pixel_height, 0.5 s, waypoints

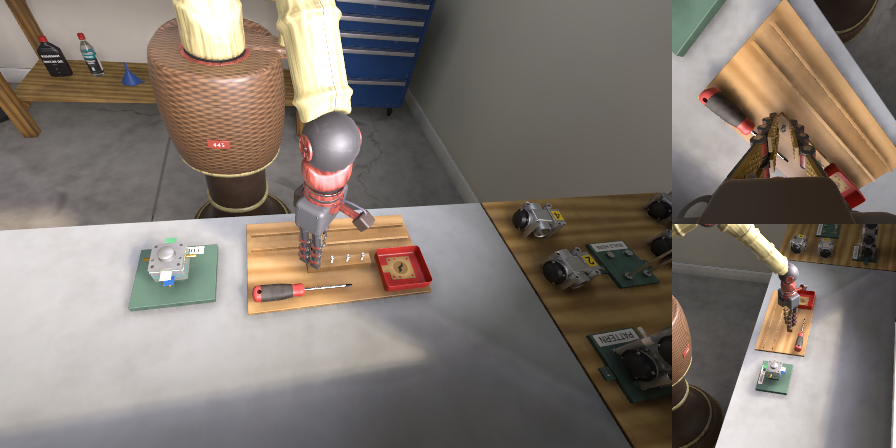R 27 539 355, 0 100 0, 49 0 87, 17. Camera 601, 10 77 63, 99 -13 0

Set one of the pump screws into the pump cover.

R314250072500500500492
